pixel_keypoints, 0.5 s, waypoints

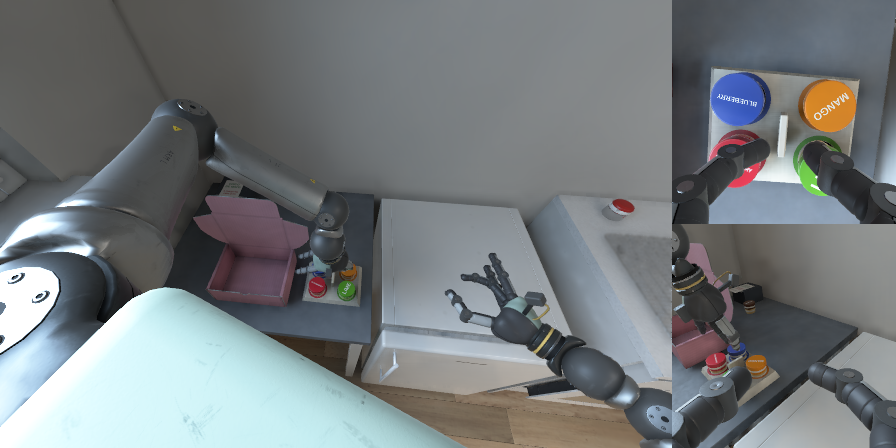R 280 139 572, -63 -47 62, 76 -51 39, 40, tips 0 -32 145, 23 102 130, 0 25 146, -23 102 130. L -9 129 765, 3 39 92, 99 7 -7, 23, tips 0 23 145, 23 -98 133, 0 -18 147, -23 -100 132. Base. Head 26 52. Camera 785, 0 -61 -79

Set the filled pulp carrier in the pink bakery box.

R682649497615606495632579500t500500500i500501499m500506501r500501499 L494547500501564501491562500t500494498i500498498m500505498r500498498 B500500500 E500500
